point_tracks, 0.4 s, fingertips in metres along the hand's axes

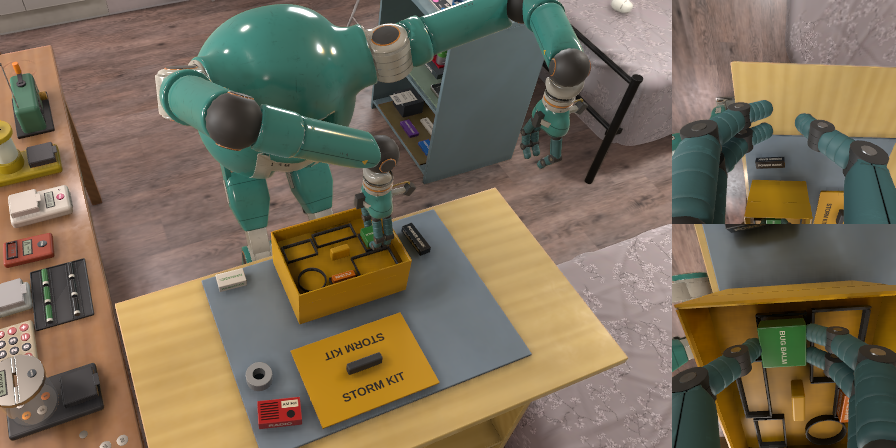R 80 18 1394, -1 64 77, 36 72 -59, 36, tips 0 -27 145, 12 25 147, -12 26 146. L 439 -147 1405, -2 64 76, 37 72 -59, 19, tips 0 19 145, 12 -18 146, -12 -17 147. Base. Camera 1893, 3 -64 -76
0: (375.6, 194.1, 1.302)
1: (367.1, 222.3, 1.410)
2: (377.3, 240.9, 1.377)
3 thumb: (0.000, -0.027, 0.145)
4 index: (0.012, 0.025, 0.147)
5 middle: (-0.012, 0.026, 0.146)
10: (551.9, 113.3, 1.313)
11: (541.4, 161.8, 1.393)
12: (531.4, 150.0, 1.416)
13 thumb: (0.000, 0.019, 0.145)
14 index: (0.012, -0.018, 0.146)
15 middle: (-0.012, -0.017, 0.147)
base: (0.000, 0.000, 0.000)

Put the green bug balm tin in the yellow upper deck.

0: (375.1, 198.3, 1.312)
1: (368.0, 228.5, 1.416)
2: (375.4, 242.1, 1.392)
3 thumb: (0.000, -0.011, 0.140)
4 index: (0.012, 0.013, 0.143)
5 middle: (-0.012, 0.014, 0.143)
10: (551.8, 113.2, 1.313)
11: (541.4, 161.8, 1.393)
12: (531.4, 149.9, 1.417)
15 middle: (-0.012, -0.018, 0.147)
